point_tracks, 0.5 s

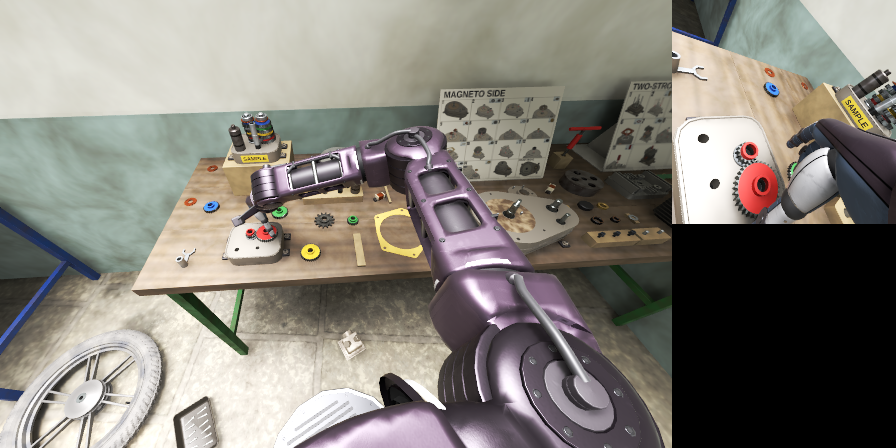R -193 -5 629, 1 65 76, -63 -59 51, 60, tips 13 -10 103, 13 89 104, 5 36 62, -8 34 55, -18 32 50. Base. Head -29 49. Camera 557, 0 -66 -75
0: (248.8, 186.2, 0.538)
1: (269.3, 230.2, 0.609)
2: (255.0, 212.4, 0.650)
3: (0.013, -0.010, 0.103)
4: (0.013, 0.089, 0.104)
5: (0.005, 0.036, 0.062)
6: (-0.008, 0.034, 0.055)
7: (-0.018, 0.032, 0.050)
base: (0.000, 0.000, 0.000)
head: (-0.498, 0.849)

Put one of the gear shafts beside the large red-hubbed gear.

0: (279.2, 148.3, 0.573)
1: (290.9, 192.0, 0.649)
2: (283.4, 181.4, 0.679)
3: (0.013, 0.007, 0.105)
4: (0.012, 0.062, 0.106)
5: (0.006, 0.036, 0.062)
6: (-0.008, 0.033, 0.055)
